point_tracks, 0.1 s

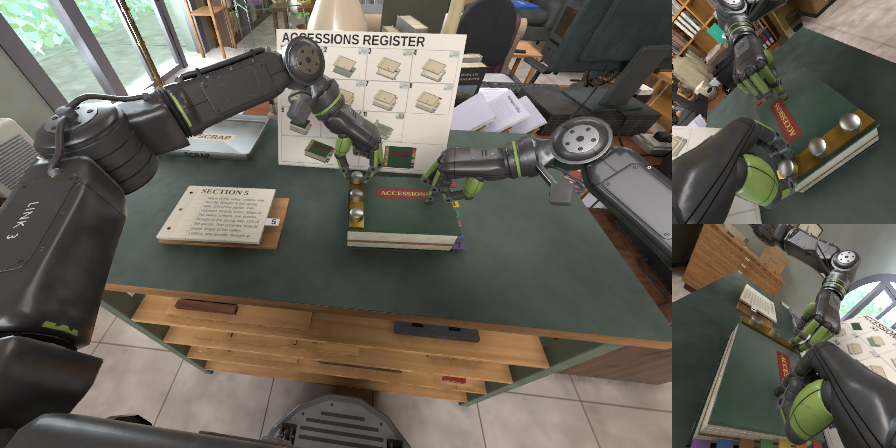R 186 -48 521, -34 53 78, -89 -46 -7, 0, tips 21 44 80, 17 49 125, 6 44 75, -10 40 66, -20 34 61. L 42 -101 550, -1 66 75, -99 -10 8, 17, tips 14 -31 124, 24 -62 125, 7 -63 125, -10 -40 62, -21 -40 56. Base. Head 7 49. Camera 429, 0 -66 -75
0: (475.9, 153.3, 0.428)
1: (434.4, 200.7, 0.522)
2: (425.6, 196.0, 0.521)
3: (0.021, 0.044, 0.080)
4: (0.017, 0.049, 0.125)
5: (0.006, 0.044, 0.075)
6: (-0.010, 0.040, 0.066)
7: (-0.020, 0.034, 0.061)
10: (360.1, 118.4, 0.460)
11: (346.6, 173.1, 0.552)
12: (364.3, 174.6, 0.549)
13: (0.014, -0.031, 0.124)
14: (0.024, -0.062, 0.125)
15: (0.007, -0.063, 0.125)
16: (-0.010, -0.040, 0.062)
17: (-0.021, -0.040, 0.056)
base: (0.000, 0.000, 0.000)
head: (0.120, 0.852)

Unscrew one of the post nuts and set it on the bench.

0: (472.2, 159.0, 0.437)
1: (433.1, 205.3, 0.531)
2: (424.3, 200.8, 0.529)
4: (0.017, 0.048, 0.125)
5: (0.006, 0.043, 0.074)
10: (359.6, 119.2, 0.460)
11: (350.4, 175.5, 0.548)
12: (360.5, 173.7, 0.552)
13: (0.017, -0.048, 0.118)
14: (0.022, -0.053, 0.122)
15: (0.006, -0.055, 0.122)
16: (-0.010, -0.041, 0.059)
17: (-0.021, -0.040, 0.054)
